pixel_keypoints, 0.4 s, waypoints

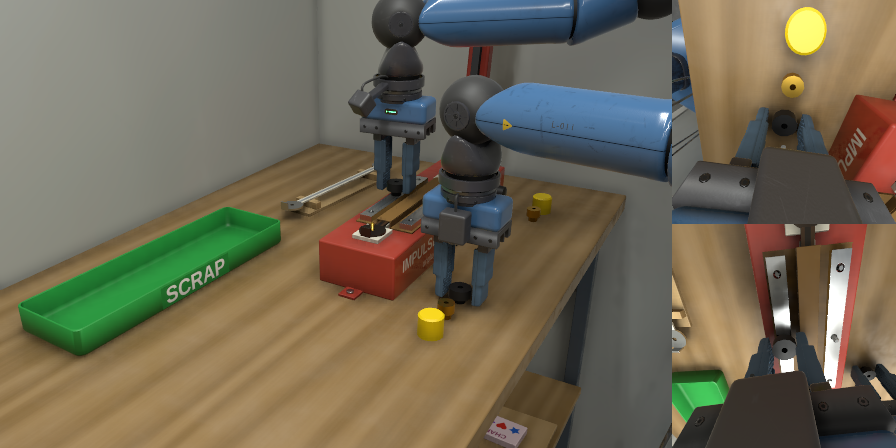R 87 -62 992, 1 92 40, 89 17 -42, 29. L 155 79 849, 1 92 39, -85 -20 49, 37. Camera 428, -1 -92 -40

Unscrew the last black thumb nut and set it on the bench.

R561312500552434492566435508 L630459500602586500645603500
